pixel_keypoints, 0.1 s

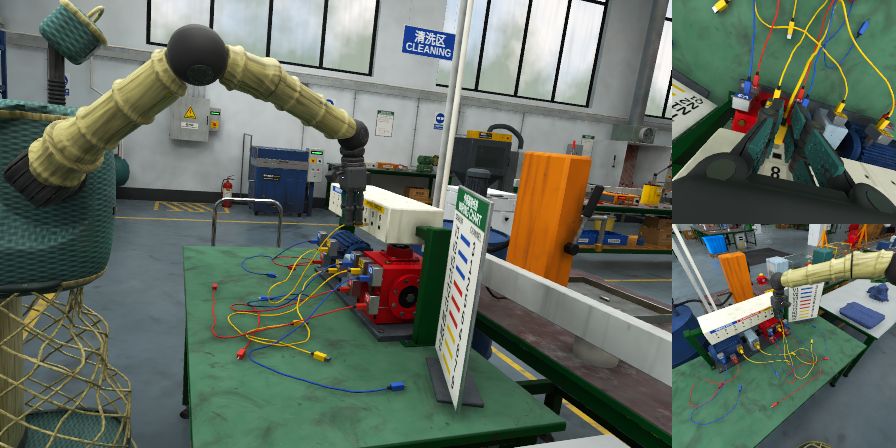R 45 -15 1341, 0 98 22, -31 -21 93, 13. Base. Camera 533, 10 -98 -18

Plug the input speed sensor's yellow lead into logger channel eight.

R516427503518491508515489499 B500500500
